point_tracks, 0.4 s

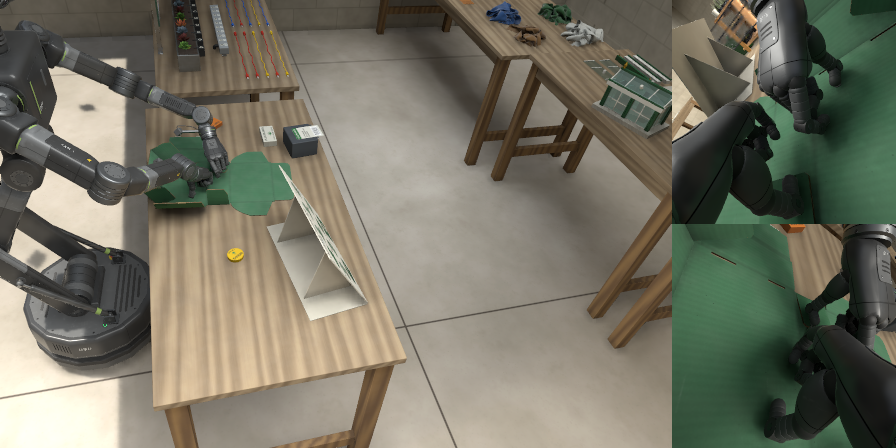R -508 -122 1965, -8 71 70, 27 -66 70, 29, tips 16 17 107, 16 77 107, 6 44 75, -10 40 66, -21 39 60. L -451 -183 2010, 9 83 54, -40 -47 79, 29, tips 16 -16 107, 16 -77 107, 6 -44 74, -10 -40 66, -22 -39 59. Base. Camera 1324, 9 -71 -70
0: (193.6, 164.1, 1.881)
1: (194.1, 194.0, 1.948)
2: (200.1, 185.8, 1.982)
3: (0.016, 0.017, 0.107)
4: (0.016, 0.077, 0.107)
5: (0.006, 0.044, 0.075)
6: (-0.010, 0.040, 0.066)
7: (-0.021, 0.039, 0.060)
10: (208.2, 145.3, 1.944)
11: (213.9, 171.9, 2.029)
12: (216.8, 177.0, 1.990)
13: (0.016, -0.016, 0.107)
14: (0.016, -0.077, 0.107)
15: (0.006, -0.044, 0.074)
16: (-0.010, -0.040, 0.066)
17: (-0.022, -0.039, 0.059)
base: (0.000, 0.000, 0.000)

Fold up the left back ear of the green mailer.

0: (193.7, 167.5, 1.890)
1: (193.8, 197.4, 1.955)
2: (200.1, 188.8, 1.992)
3: (0.014, 0.016, 0.108)
4: (0.015, 0.083, 0.109)
5: (0.006, 0.044, 0.074)
10: (208.0, 127.7, 1.945)
11: (213.5, 154.8, 2.030)
12: (216.5, 159.8, 1.991)
13: (0.016, -0.015, 0.107)
15: (0.006, -0.043, 0.074)
16: (-0.009, -0.040, 0.066)
17: (-0.021, -0.039, 0.060)
